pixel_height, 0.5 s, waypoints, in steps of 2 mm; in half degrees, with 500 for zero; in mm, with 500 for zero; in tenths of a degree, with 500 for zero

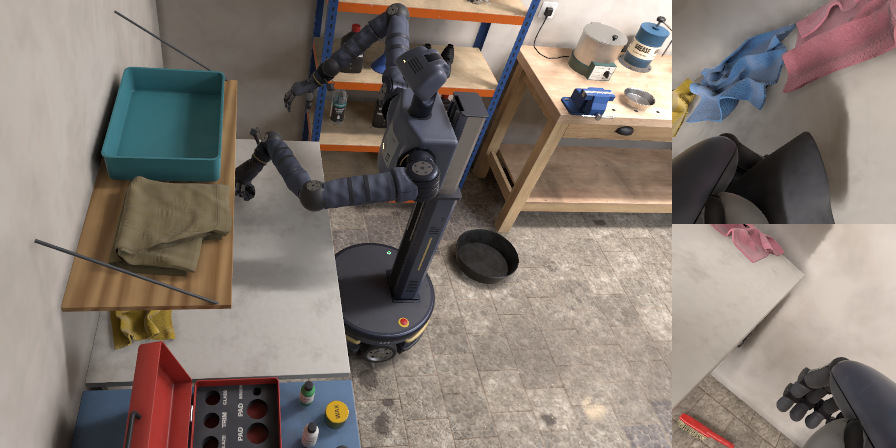R 16 1309 1834, -9 100 -2, -98 -9 -20, 55, tips 15 12 124, 21 82 125, 4 82 125, -13 82 122, -27 84 109. L -159 1361 1388, 0 100 0, 84 0 54, 13, tips 16 -33 123, 21 -61 125, 4 -62 125, -13 -58 122, -28 -59 109. Base. Camera 2204, 10 73 68, 99 -13 0

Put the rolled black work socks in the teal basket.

R297106453t500500500i500500500m500501500r500500500l500499500 L273189482500546499487t500490497i500506498m501503499r500501500l500500500
